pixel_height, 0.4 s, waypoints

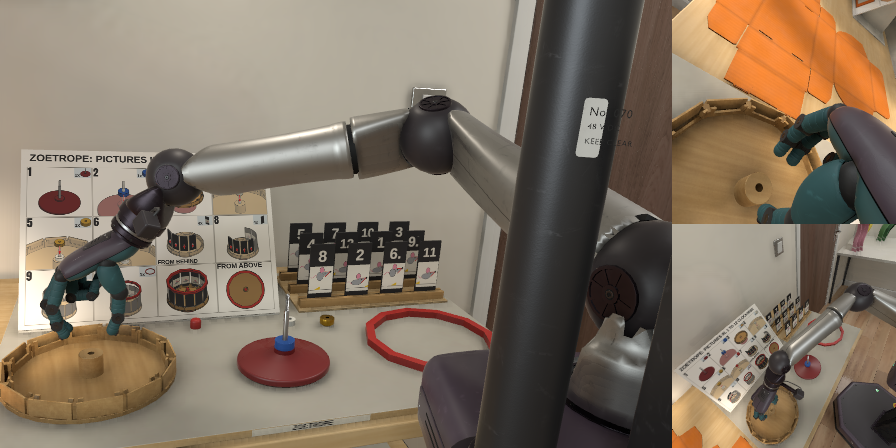R -307 374 753, 1 100 0, -98 1 -20, 45, tips 15 17 124, 23 77 125, 6 76 125, -10 40 67, -22 39 60. Base. Camera 460, 2 26 97, 100 -8 0

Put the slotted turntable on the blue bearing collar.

R089348053500500501500t500500500i500499500m500499500r500500500l500500500 B500500500
